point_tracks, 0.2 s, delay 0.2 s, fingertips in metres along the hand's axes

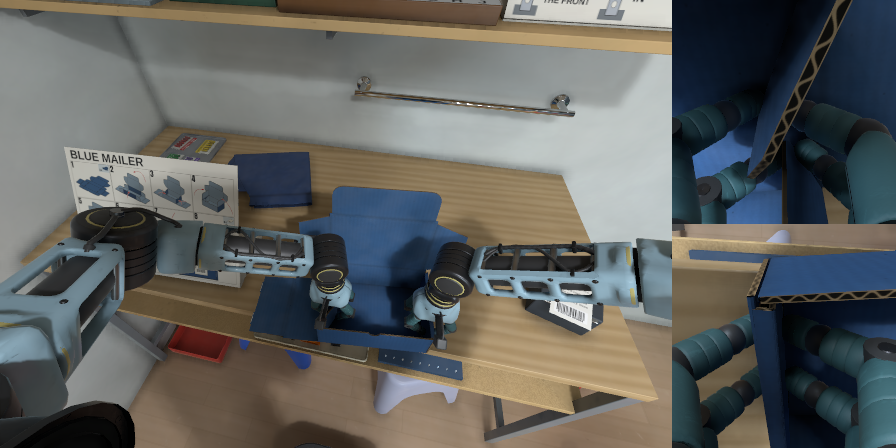R 191 214 647, 1 64 77, -99 -11 10, 4, tips 19 -15 128, 19 4 125, -19 6 125, -19 -14 128. L -8 192 698, 2 60 80, -97 -18 16, 0, tips 19 -3 124, 19 -18 127, -19 -4 125, -19 14 129. Base. Camera 1497, 0 -66 -75
0: (437.6, 297.0, 0.555)
1: (429.0, 322.8, 0.646)
2: (417.8, 321.2, 0.648)
3 thumb: (0.019, -0.015, 0.128)
4 index: (0.019, 0.004, 0.125)
5 middle: (-0.019, 0.006, 0.125)
6 ring: (-0.019, -0.014, 0.128)
10: (329.5, 282.9, 0.602)
11: (327.3, 304.6, 0.700)
12: (335.7, 306.6, 0.696)
13 thumb: (0.019, -0.003, 0.124)
14 index: (0.019, -0.018, 0.127)
15 middle: (-0.019, -0.004, 0.125)
16 ring: (-0.019, 0.014, 0.129)
base: (0.000, 0.000, 0.000)

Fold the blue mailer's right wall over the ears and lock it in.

0: (439.1, 296.6, 0.561)
1: (428.1, 322.9, 0.651)
2: (418.8, 321.9, 0.652)
3 thumb: (0.019, 0.000, 0.121)
4 index: (0.019, -0.004, 0.121)
5 middle: (-0.019, -0.007, 0.118)
6 ring: (-0.019, 0.012, 0.113)
10: (329.8, 284.9, 0.608)
11: (327.6, 306.5, 0.705)
12: (335.9, 308.5, 0.702)
13 thumb: (0.019, -0.012, 0.119)
14 index: (0.019, -0.016, 0.127)
15 middle: (-0.019, -0.001, 0.124)
16 ring: (-0.019, 0.013, 0.130)
